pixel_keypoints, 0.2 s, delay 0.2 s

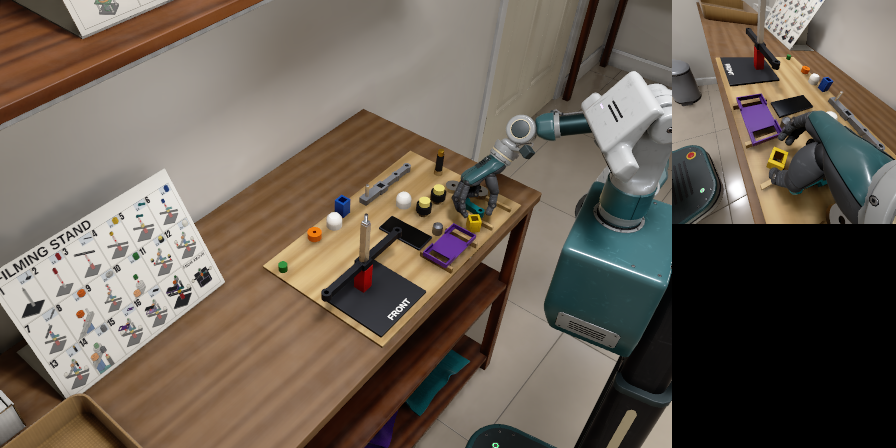R 348 -32 1660, 2 93 35, -100 5 -5, 44, tips 15 17 124, 23 76 125, 6 77 125, -10 40 66, -21 39 59. Base. Camera 1179, 1 -73 -69

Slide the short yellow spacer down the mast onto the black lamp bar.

R639422511644490510628491511t500512500i500488500m500488500l500500500 B500500500
